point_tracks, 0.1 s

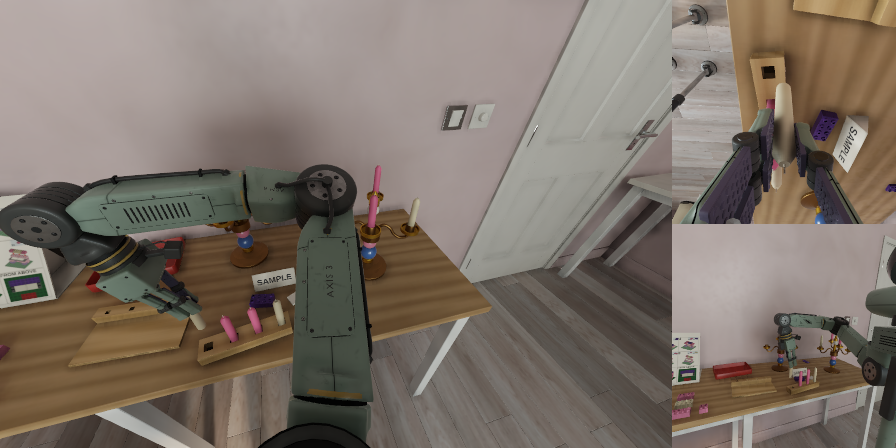R -302 163 456, 29 71 64, -30 -56 77, 17. Base. Camera 562, 0 -80 -59
0: (135.8, 268.3, 0.379)
1: (184.4, 310.8, 0.441)
2: (188.2, 295.5, 0.470)
base: (0.000, 0.000, 0.000)

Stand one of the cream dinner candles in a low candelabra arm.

0: (134.0, 250.5, 0.386)
1: (184.4, 290.8, 0.456)
2: (185.0, 279.4, 0.479)
